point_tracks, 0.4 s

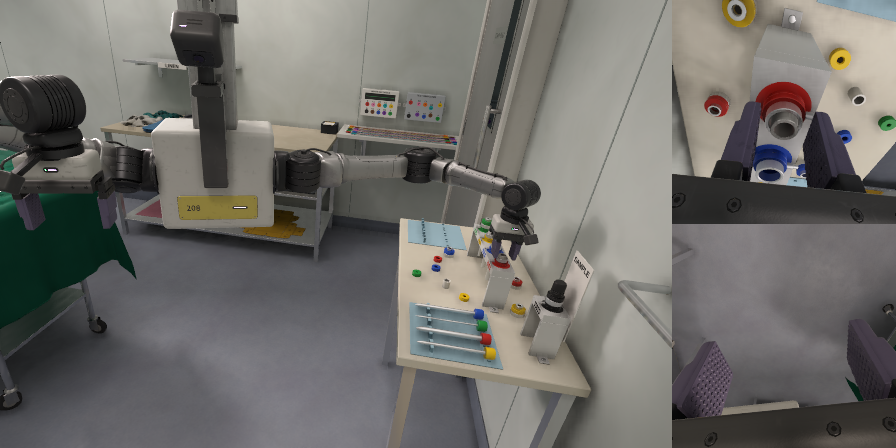R -414 -10 604, -7 90 43, -98 2 -20, 94. L 470 80 1076, -7 90 43, -99 -12 10, 38. Base. Camera 1464, 7 -90 -43
0: (52.9, 140.7, 0.552)
1: (111.4, 216.0, 0.615)
2: (30.2, 217.1, 0.592)
10: (514.4, 212.5, 1.024)
11: (492.4, 250.3, 1.079)
12: (513.6, 252.9, 1.073)
base: (0.000, 0.000, 0.000)

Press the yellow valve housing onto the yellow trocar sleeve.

0: (52.9, 140.8, 0.552)
1: (111.4, 216.1, 0.615)
2: (30.2, 217.2, 0.592)
10: (523.8, 204.4, 1.002)
11: (499.7, 244.6, 1.049)
12: (523.5, 244.9, 1.057)
